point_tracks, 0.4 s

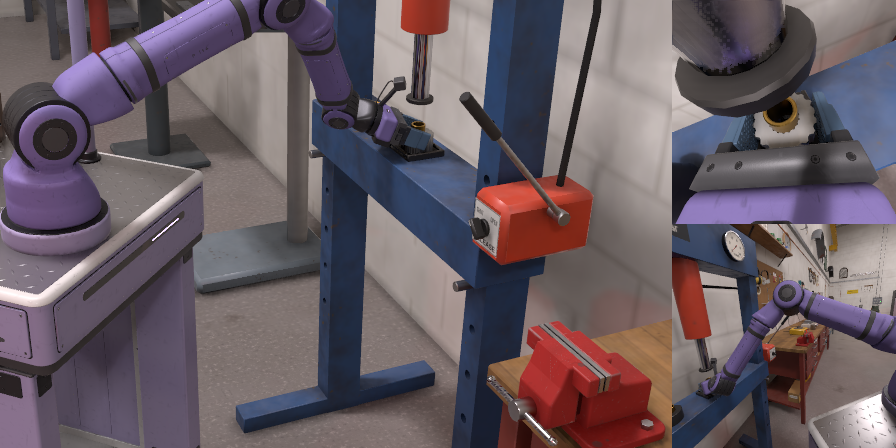R 182 -198 2286, 92 27 30, 15 45 -88, 65. Camera 877, 3 -90 -44
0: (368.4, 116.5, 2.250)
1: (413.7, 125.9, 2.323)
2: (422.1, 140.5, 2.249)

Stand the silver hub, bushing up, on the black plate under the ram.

0: (368.2, 117.4, 2.250)
1: (412.1, 124.2, 2.336)
2: (423.5, 144.0, 2.236)
